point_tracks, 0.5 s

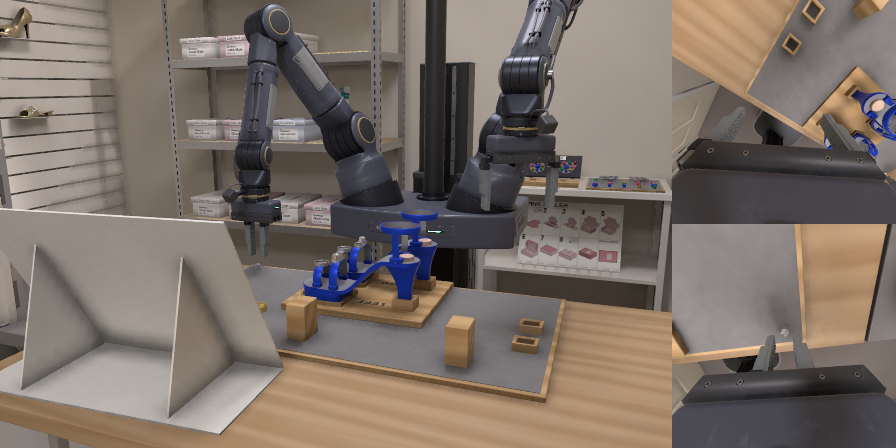R -183 63 1426, 2 98 21, -89 -8 44, 25. L 330 -40 1101, 2 98 21, -99 4 -10, 110. Base. Camera 1199, -2 -98 -22
0: (254.7, 199.3, 1.400)
1: (265.1, 250.5, 1.416)
2: (249.3, 248.7, 1.436)
10: (520.0, 134.6, 1.076)
11: (482.2, 202.4, 1.095)
12: (551.0, 199.9, 1.108)
base: (0.000, 0.000, 0.000)

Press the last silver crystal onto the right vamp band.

0: (254.4, 209.8, 1.404)
1: (264.8, 260.7, 1.420)
2: (249.0, 258.7, 1.440)
10: (519.9, 134.6, 1.076)
11: (482.1, 202.5, 1.095)
12: (550.9, 199.9, 1.108)
